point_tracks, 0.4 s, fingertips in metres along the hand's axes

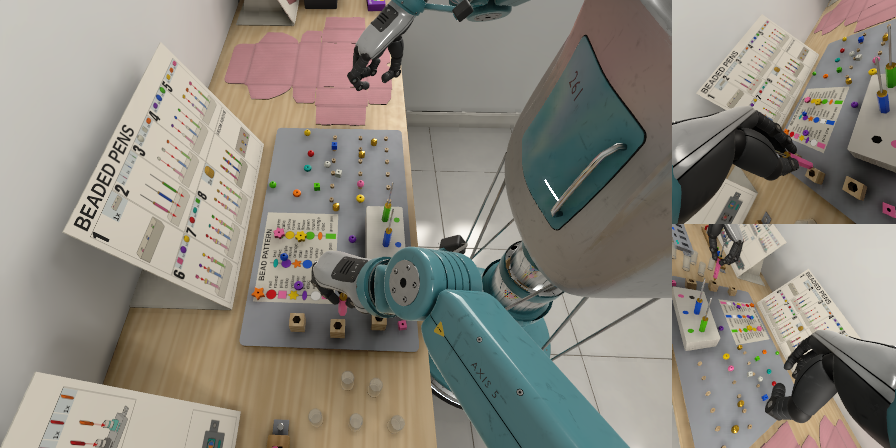R 73 -260 706, 1 55 84, -88 40 -25, 15, tips 17 26 106, 17 68 108, 6 44 74. L 11 107 550, 1 55 84, 85 44 -30, 5, tips 15 -35 125, 24 -54 125, 7 -56 126. Base. Camera 660, -1 -55 -84
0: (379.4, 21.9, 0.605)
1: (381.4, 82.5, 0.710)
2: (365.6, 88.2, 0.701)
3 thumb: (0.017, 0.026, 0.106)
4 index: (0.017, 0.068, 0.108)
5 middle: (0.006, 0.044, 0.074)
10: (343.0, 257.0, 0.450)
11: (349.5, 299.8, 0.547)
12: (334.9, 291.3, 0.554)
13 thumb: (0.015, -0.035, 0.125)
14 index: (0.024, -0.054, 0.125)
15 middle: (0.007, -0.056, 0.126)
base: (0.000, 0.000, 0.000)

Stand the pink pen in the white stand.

0: (379.4, 21.7, 0.605)
1: (381.5, 82.4, 0.710)
2: (365.6, 88.1, 0.701)
10: (387.9, 206.9, 0.472)
11: (385.1, 255.8, 0.569)
12: (373.6, 249.7, 0.575)
13 thumb: (0.015, -0.041, 0.123)
14 index: (0.023, -0.053, 0.125)
15 middle: (0.006, -0.052, 0.124)
